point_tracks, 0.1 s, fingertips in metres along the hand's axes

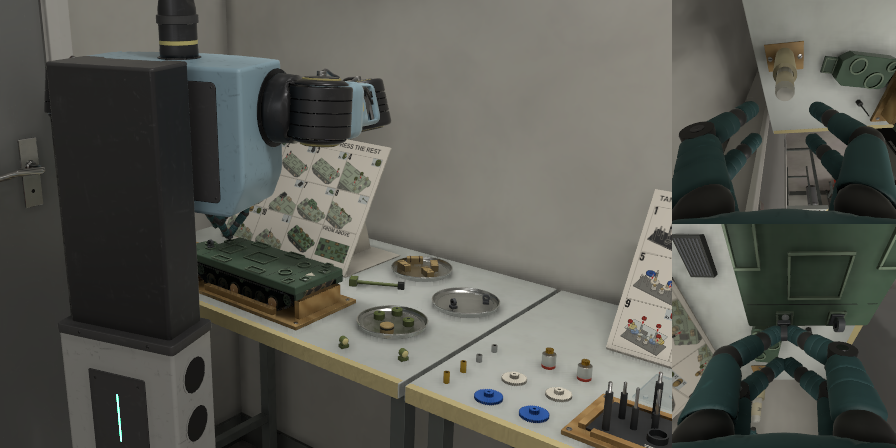R -243 5 1834, -23 85 48, -66 23 -72, 0, tips 18 -7 131, 19 8 131, -19 6 130, -19 -6 130. L -386 -98 2001, -19 97 13, 68 22 -69, 48, tips 19 32 131, 19 -32 131, -19 -32 131, -19 31 131. Base. Camera 1449, 0 -95 -30
0: (232.5, 176.9, 1.777)
1: (226.3, 224.0, 1.842)
2: (219.4, 226.1, 1.827)
3 thumb: (0.018, -0.007, 0.131)
4 index: (0.019, 0.008, 0.131)
5 middle: (-0.019, 0.006, 0.130)
6 ring: (-0.019, -0.006, 0.130)
10: (180.3, 131.5, 1.986)
11: (179.8, 184.2, 1.977)
12: (164.2, 178.9, 2.024)
13 thumb: (0.019, 0.032, 0.131)
14 index: (0.019, -0.032, 0.131)
15 middle: (-0.019, -0.032, 0.131)
16 ring: (-0.019, 0.031, 0.131)
base: (0.000, 0.000, 0.000)

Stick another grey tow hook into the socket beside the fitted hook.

0: (233.1, 176.9, 1.775)
1: (226.9, 224.1, 1.840)
2: (220.0, 226.2, 1.826)
3 thumb: (0.018, 0.003, 0.126)
4 index: (0.019, -0.009, 0.123)
5 middle: (-0.019, -0.007, 0.124)
6 ring: (-0.019, 0.007, 0.124)
10: (180.3, 131.5, 1.986)
11: (179.9, 184.3, 1.977)
12: (164.1, 178.8, 2.024)
14 index: (0.019, -0.032, 0.132)
